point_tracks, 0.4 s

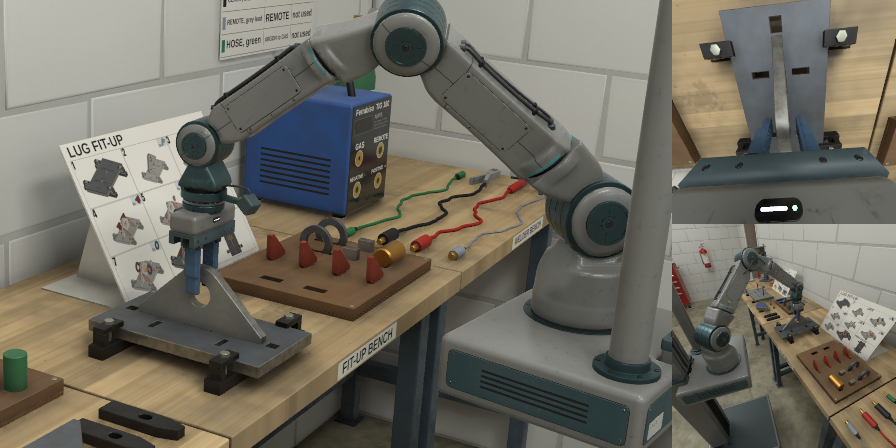R -209 90 1730, -7 96 29, -47 22 -86, 33. Base. Camera 1524, 6 -96 -29
0: (202.4, 207.0, 1.695)
1: (209.5, 277.1, 1.752)
2: (190.0, 286.3, 1.707)
base: (0.000, 0.000, 0.000)

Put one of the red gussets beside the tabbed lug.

0: (208.4, 175.2, 1.688)
1: (214.8, 246.4, 1.745)
2: (196.4, 255.1, 1.699)
